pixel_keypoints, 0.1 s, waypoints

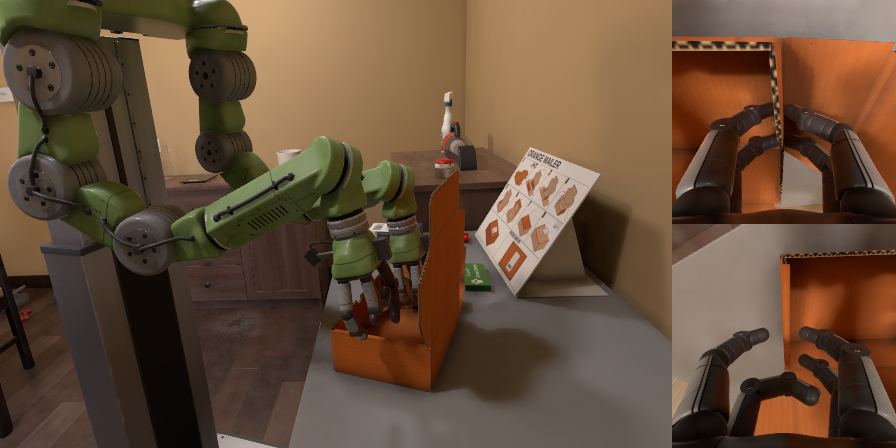R 66 155 679, 29 94 18, 43 -29 86, 32, tips 18 -23 145, 18 25 146, -18 25 146, -18 21 98. L 177 156 920, 26 95 19, 44 -29 85, 6, tips 19 6 143, 18 -16 147, -18 -11 139, -18 7 139. Base. Camera 1255, -7 -96 -29

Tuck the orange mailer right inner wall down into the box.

R518541501535659504545637498t500500499i500499500m500500500r500500500 L569529501583606498580612503t500500500i500500501m500500499r500495499 B500500500
